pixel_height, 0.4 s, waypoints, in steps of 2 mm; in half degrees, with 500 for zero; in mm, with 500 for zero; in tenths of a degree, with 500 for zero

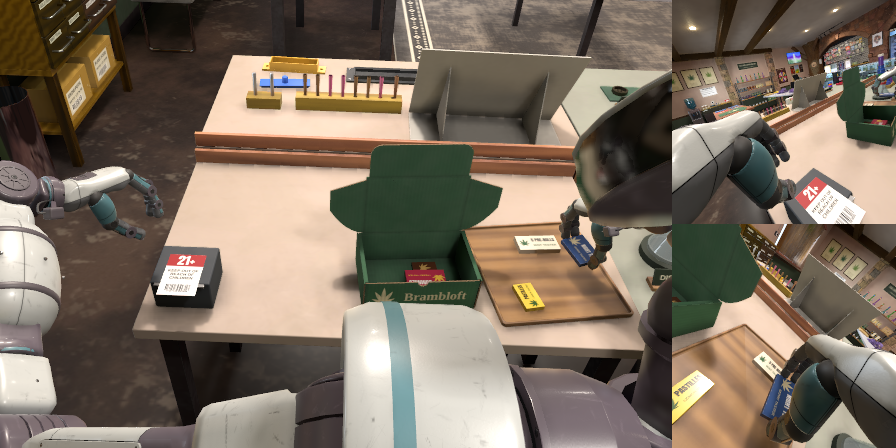R 548 813 904, 4 99 10, -28 -8 95, 69, tips 21 11 153, 30 100 155, 6 101 154. L -349 711 839, 46 88 14, -41 34 -84, 32, tips 21 -32 153, 30 -84 155, 6 -84 154. Base. Camera 1686, 2 65 76, 100 -3 0

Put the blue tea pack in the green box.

R547238449515451494485t501511499i500493499m500496499 L144219488t500501500i500500499m500500500 B500500500
